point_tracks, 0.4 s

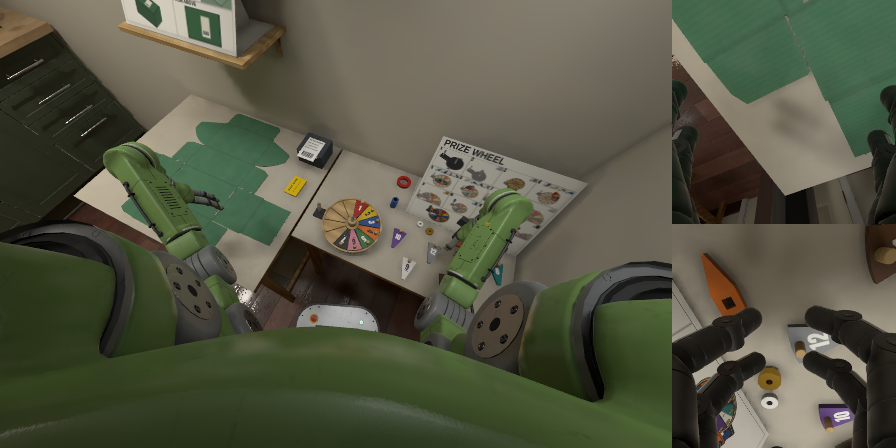R 409 70 762, 0 43 90, -69 65 -31, 28, tips 19 -22 146, 18 22 147, -18 22 146, -18 -22 146. L -455 -29 731, 0 43 90, 81 -53 25, 126, tips 18 74 147, 18 -74 147, -18 -74 147, -18 74 147. Base. Camera 794, 0 -43 -90
0: (475.1, 229.4, 0.654)
1: (459.0, 238.9, 0.769)
2: (451.5, 248.6, 0.754)
3: (0.019, -0.022, 0.146)
4: (0.018, 0.022, 0.147)
5: (-0.018, 0.022, 0.146)
6: (-0.018, -0.022, 0.146)
10: (171.1, 193.9, 0.622)
11: (216.6, 202.7, 0.749)
12: (173.3, 225.8, 0.713)
13: (0.018, 0.074, 0.147)
14: (0.018, -0.074, 0.147)
15: (-0.018, -0.074, 0.147)
16: (-0.018, 0.074, 0.147)
base: (0.000, 0.000, 0.000)

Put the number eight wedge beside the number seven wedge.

0: (510.2, 236.0, 0.652)
1: (492.0, 248.4, 0.761)
2: (478.5, 250.5, 0.758)
4: (0.018, 0.022, 0.146)
6: (-0.018, -0.023, 0.147)
10: (171.2, 193.9, 0.622)
11: (216.7, 202.7, 0.749)
12: (173.2, 225.8, 0.712)
